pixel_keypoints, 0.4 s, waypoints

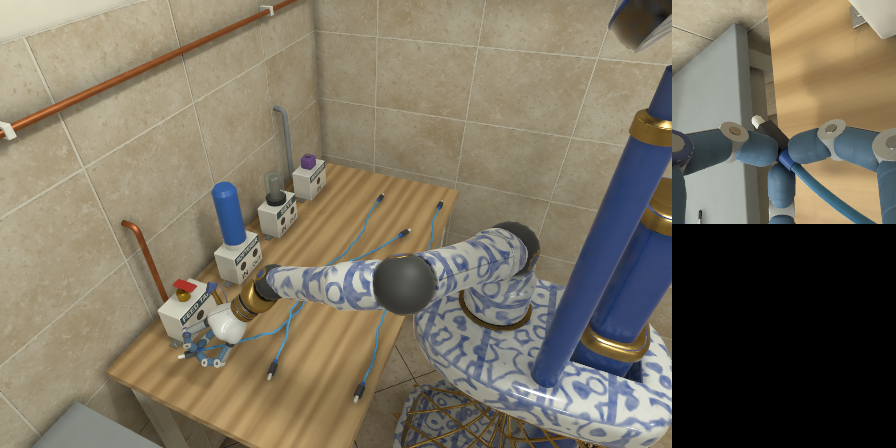R -309 283 973, -72 65 25, 64 48 60, 11, tips 0 -13 131, 12 5 132, -13 6 132. Camera 907, -3 -78 -63

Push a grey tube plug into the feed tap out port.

R420630498377657520384663511t500501500i495499497m506497496
